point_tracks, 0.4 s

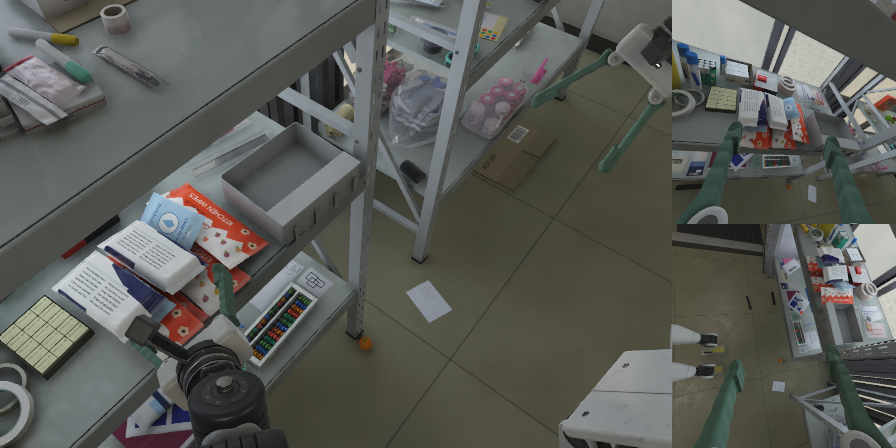R 356 -138 825, -54 60 59, -70 -71 8, 124. L -207 114 738, -43 -30 85, 75 -64 15, 124. Camera 940, 0 -60 -80
0: (641.6, 70.2, 0.754)
1: (607.1, 164.7, 0.819)
2: (537.1, 97.6, 0.831)
10: (200.7, 352.9, 0.636)
11: (223.1, 272.7, 0.748)
12: (138.0, 343.9, 0.727)

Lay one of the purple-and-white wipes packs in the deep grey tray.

0: (641.3, 70.2, 0.754)
1: (606.9, 164.7, 0.820)
2: (536.9, 97.7, 0.831)
10: (161.9, 340.4, 0.707)
11: (174.9, 267.3, 0.817)
12: (106.0, 343.1, 0.793)
